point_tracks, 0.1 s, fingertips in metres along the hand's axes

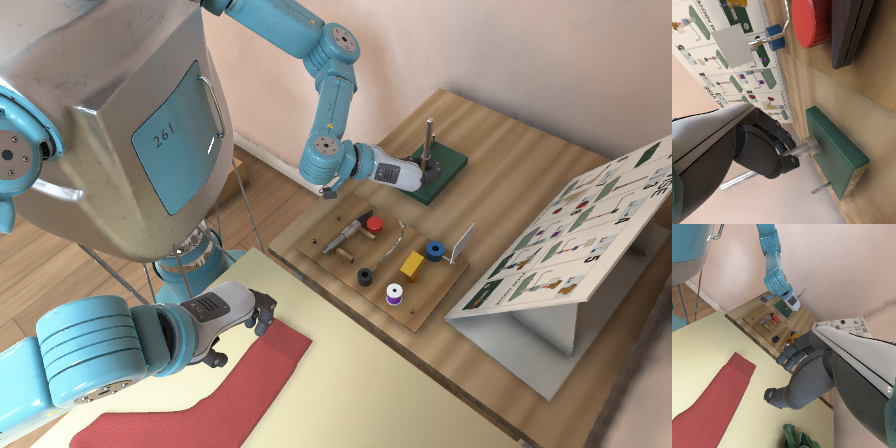R -120 142 570, 7 60 79, 65 -63 42, 41, tips 15 19 124, 24 74 126, 6 75 125. L 169 -114 899, 60 -33 73, -78 -46 43, 11, tips 15 -32 124, 23 -56 126, 6 -59 125. Base. Camera 1507, -7 -60 -79
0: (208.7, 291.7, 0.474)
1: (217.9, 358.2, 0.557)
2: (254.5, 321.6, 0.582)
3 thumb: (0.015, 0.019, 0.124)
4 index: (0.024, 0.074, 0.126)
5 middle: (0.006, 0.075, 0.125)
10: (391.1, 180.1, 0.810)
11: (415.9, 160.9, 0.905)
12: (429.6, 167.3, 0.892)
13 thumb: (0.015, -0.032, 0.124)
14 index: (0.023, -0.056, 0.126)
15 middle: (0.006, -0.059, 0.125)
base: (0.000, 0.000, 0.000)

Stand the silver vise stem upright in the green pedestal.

0: (209.0, 291.7, 0.474)
1: (217.8, 358.2, 0.557)
2: (254.6, 321.6, 0.583)
5 middle: (0.006, 0.074, 0.125)
10: (391.1, 180.3, 0.811)
11: (415.9, 160.9, 0.905)
12: (429.7, 167.4, 0.892)
13 thumb: (0.015, -0.031, 0.124)
14 index: (0.023, -0.057, 0.126)
15 middle: (0.006, -0.060, 0.125)
